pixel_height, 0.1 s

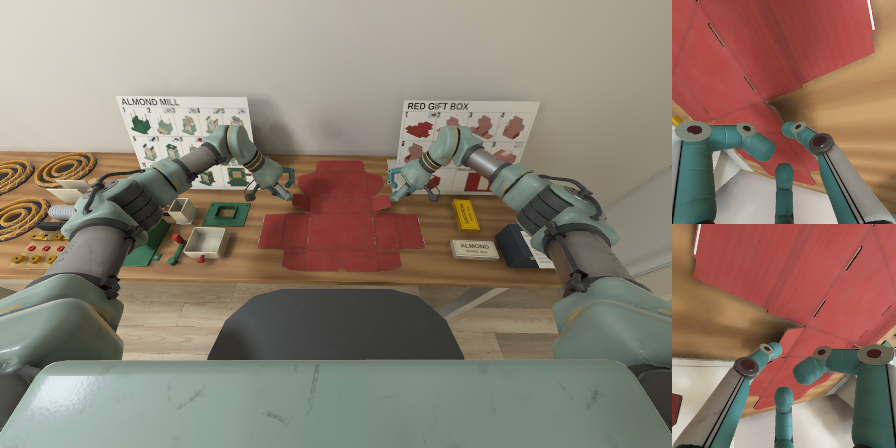R 186 561 503, -48 88 1, -88 -48 1, 17, tips 0 -11 152, 17 9 109, -16 9 109. L -151 559 503, 48 88 0, -88 48 -1, 13, tips 0 6 149, 16 -9 109, -17 -9 109. Base. Head 0 55. Camera 618, 0 82 57, 100 0 0

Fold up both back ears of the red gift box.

R380194061499499502494t500514493i500500500m500500500 L301194064499501498498t500490495i500500500m500500500 B500500500
